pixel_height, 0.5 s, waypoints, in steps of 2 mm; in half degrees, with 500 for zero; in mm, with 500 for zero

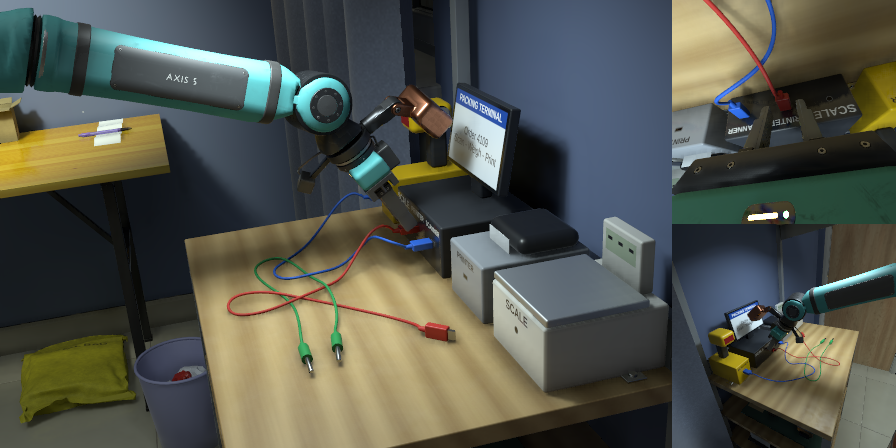R 62 451 1156, 50 85 12, -24 0 97, 34. Camera 1338, -3 37 93, 100 9 0

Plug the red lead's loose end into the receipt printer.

R412225447
